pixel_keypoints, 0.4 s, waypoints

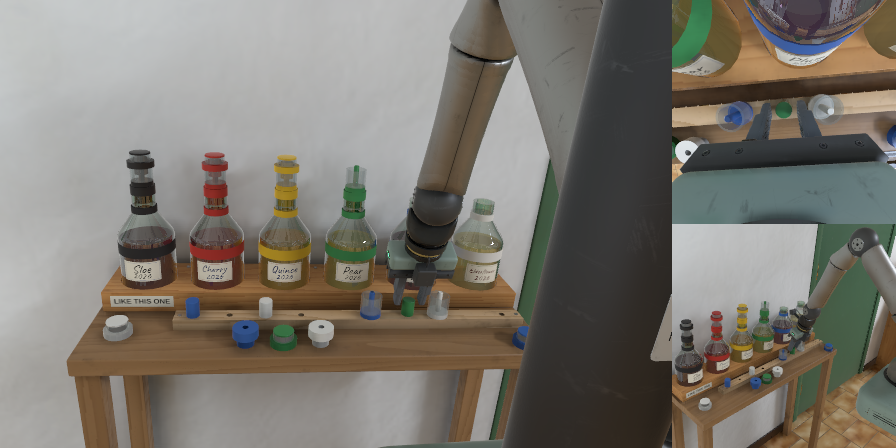R 134 133 895, -9 76 65, 99 2 11, 34. Base. Camera 1228, 6 -93 -35

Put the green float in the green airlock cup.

R586537500562608501582608499 B500500500
